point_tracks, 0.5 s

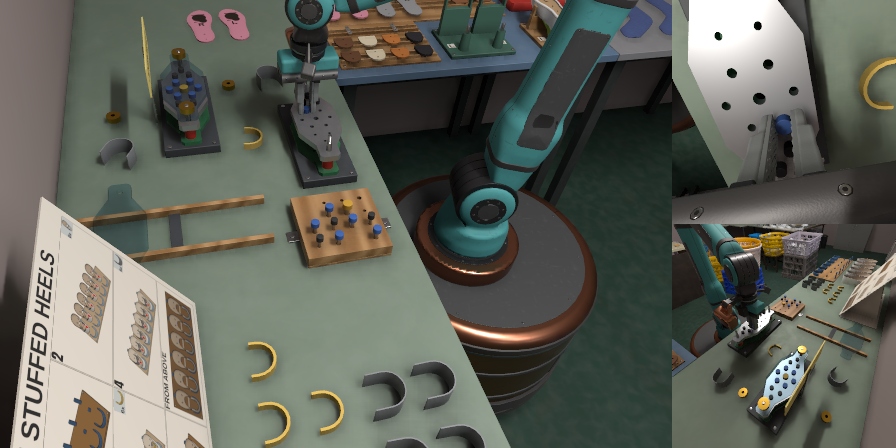R -61 -239 1152, -7 69 72, -96 15 -23, 14. Camera 1512, 7 -69 -72
0: (307.1, 52.2, 1.066)
1: (313.4, 104.7, 1.156)
2: (297.1, 106.4, 1.148)

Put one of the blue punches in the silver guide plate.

0: (307.5, 48.0, 1.059)
1: (317.3, 100.8, 1.151)
2: (293.7, 103.1, 1.140)
